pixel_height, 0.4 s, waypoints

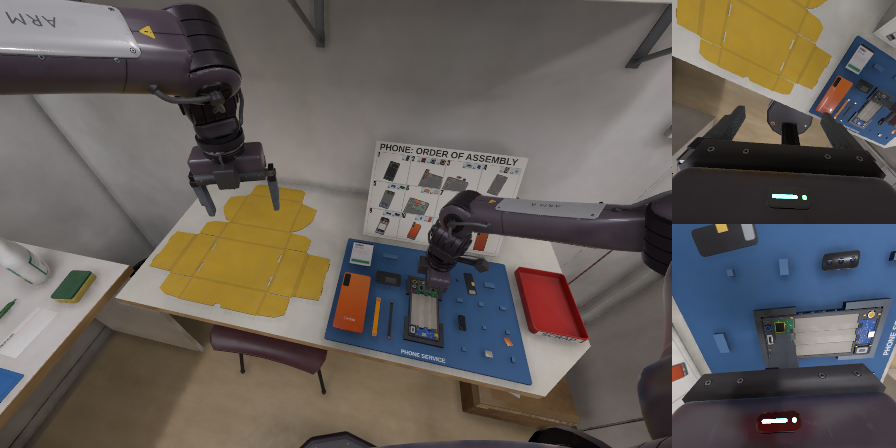R 248 667 378, 0 100 0, -22 0 -98, 0. L -176 364 380, 0 100 0, 99 0 13, 110. Base. Camera 703, 0 74 67, 100 0 0

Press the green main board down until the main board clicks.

R427287032500500500501 L243205339500500500500 B500500500
